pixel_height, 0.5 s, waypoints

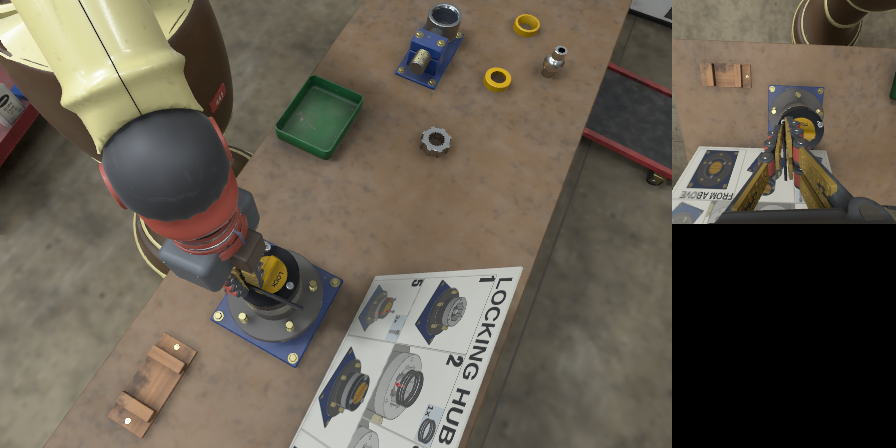R -113 545 161, 0 100 -1, 39 1 92, 4. Camera 726, 1 91 40, 100 -1 0

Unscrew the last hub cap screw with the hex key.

R240275181501367502496
